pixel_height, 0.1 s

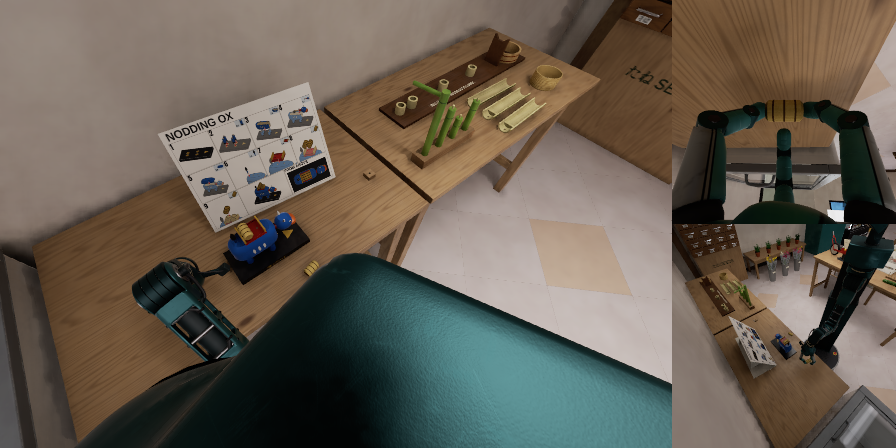R -363 671 191, -36 92 -16, 4 -16 -99, 37, tips 0 -31 153, 27 16 152, -16 9 149. Base. Head -64 58. Camera 747, 0 85 53, 100 0 0

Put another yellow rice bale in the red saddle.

R188287110501499507485t500508497i489494496m499501500 B500500500
